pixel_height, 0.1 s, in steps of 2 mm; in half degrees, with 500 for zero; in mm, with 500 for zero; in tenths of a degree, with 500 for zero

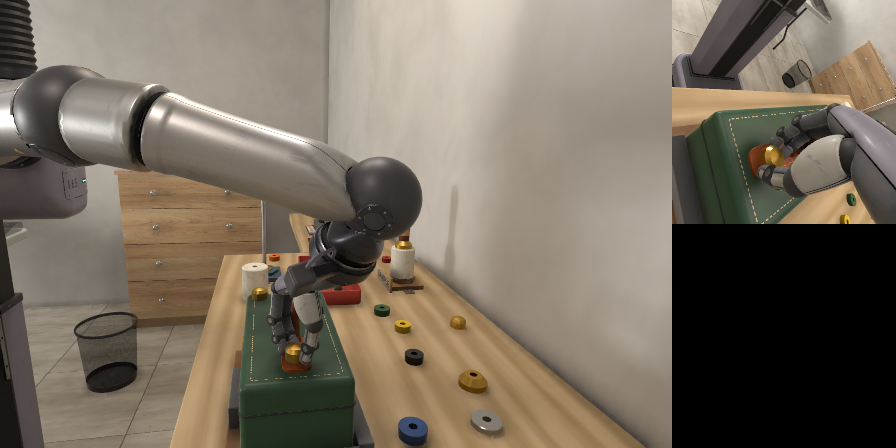R -37 228 405, 0 100 1, -67 -1 74, 17, tips 13 24 105, 20 55 105, 5 53 105, -9 36 47. Base. Camera 1168, 0 21 98, 100 -2 0

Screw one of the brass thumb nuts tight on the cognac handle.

R296348470499491499502t501498500i500501500m501502500r500500500 B500500500
